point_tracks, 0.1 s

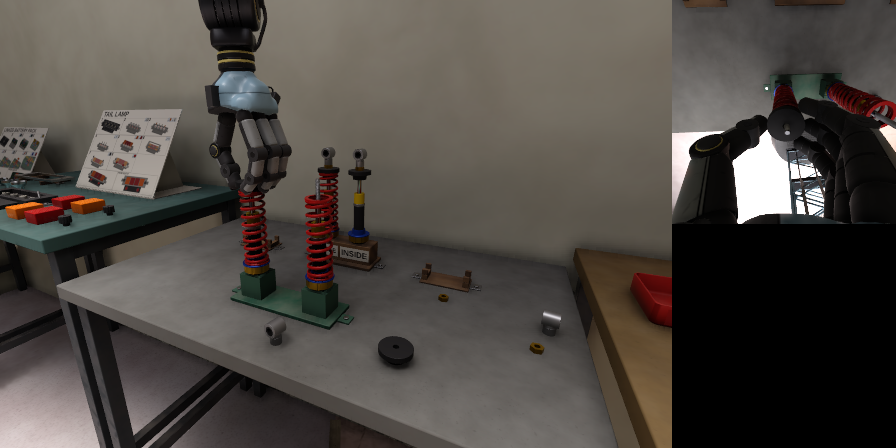R -158 -82 619, 3 96 28, 85 12 -51, 47, tips 0 -34 176, 30 27 177, 0 37 179, -30 26 177. Camera 343, 0 -95 -30
0: (240.0, 106.9, 0.586)
1: (233.7, 176.4, 0.636)
2: (260.6, 178.5, 0.602)
3: (0.000, -0.034, 0.176)
4: (0.030, 0.027, 0.177)
5: (0.000, 0.037, 0.179)
6: (-0.030, 0.026, 0.177)

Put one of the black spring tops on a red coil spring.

0: (240.6, 110.6, 0.587)
1: (237.3, 179.8, 0.633)
2: (258.0, 181.6, 0.607)
3: (0.000, -0.027, 0.175)
5: (0.000, 0.026, 0.176)
